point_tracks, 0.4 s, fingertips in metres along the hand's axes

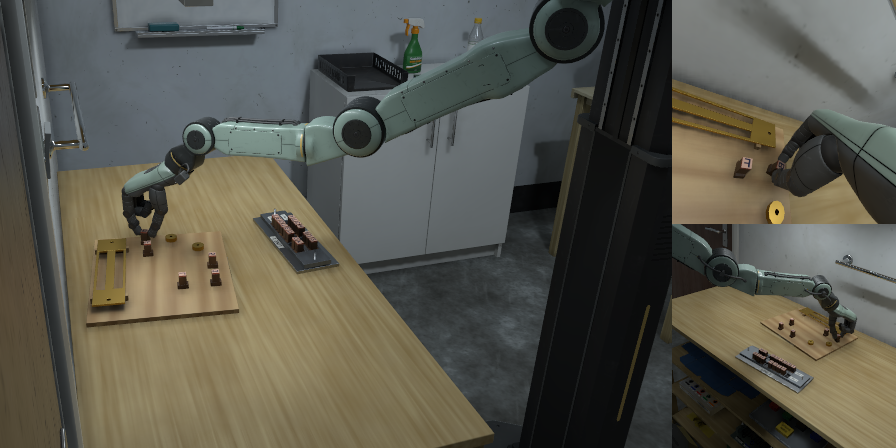R -420 10 1618, -10 89 45, -98 -16 11, 2, tips 19 41 149, 21 72 150, 8 52 89, -13 48 79. Base. Camera 774, 4 -90 -43
0: (143.5, 177.7, 1.565)
1: (149.2, 228.5, 1.617)
2: (139.6, 226.9, 1.619)
3 thumb: (0.019, 0.041, 0.149)
4 index: (0.021, 0.072, 0.150)
5 middle: (0.008, 0.052, 0.089)
6 ring: (-0.013, 0.048, 0.079)
base: (0.000, 0.000, 0.000)

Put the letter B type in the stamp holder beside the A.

0: (143.8, 169.5, 1.557)
1: (149.0, 220.7, 1.609)
2: (140.4, 219.1, 1.612)
3 thumb: (0.020, 0.049, 0.147)
4 index: (0.022, 0.064, 0.148)
5 middle: (0.008, 0.052, 0.083)
6 ring: (-0.013, 0.048, 0.074)
